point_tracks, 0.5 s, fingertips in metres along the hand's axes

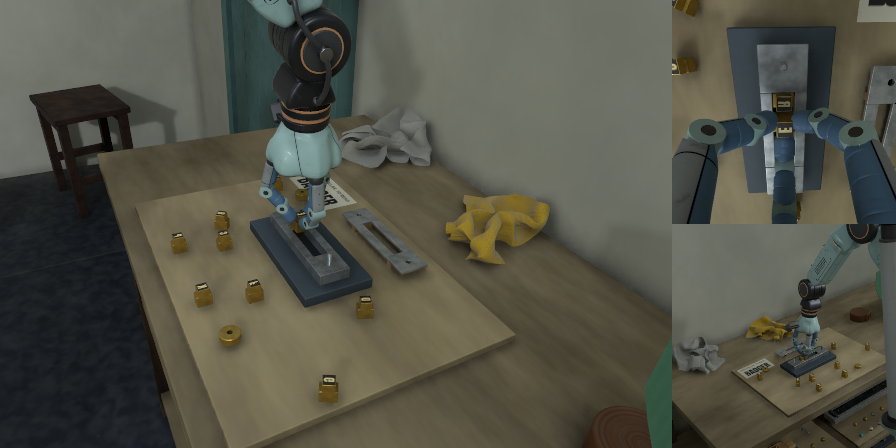R -48 -12 719, -8 75 65, 100 9 1, 11, tips 0 -14 145, 13 8 146, -10 6 145. Base. Camera 449, 5 -84 -53
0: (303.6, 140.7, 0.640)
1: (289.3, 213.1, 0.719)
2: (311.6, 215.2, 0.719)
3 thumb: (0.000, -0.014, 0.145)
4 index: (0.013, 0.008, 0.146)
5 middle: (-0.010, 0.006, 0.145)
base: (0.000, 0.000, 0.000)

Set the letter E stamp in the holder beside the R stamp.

0: (303.5, 144.7, 0.643)
1: (293.0, 216.1, 0.722)
2: (307.5, 217.6, 0.722)
3 thumb: (0.000, -0.009, 0.143)
4 index: (0.006, 0.004, 0.142)
5 middle: (-0.005, 0.004, 0.142)
